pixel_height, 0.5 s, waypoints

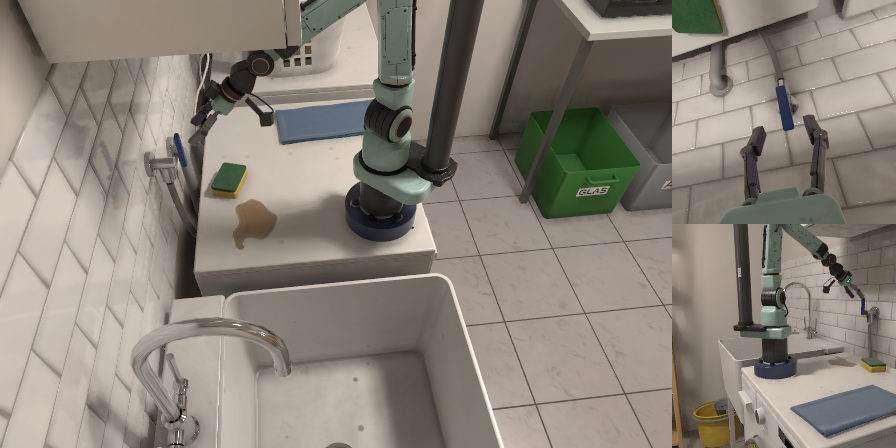R -276 625 783, -70 71 -8, 12 0 -99, 50. Camera 1215, 0 76 65, 100 0 0

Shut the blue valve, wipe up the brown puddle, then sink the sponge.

R186135577500500504492
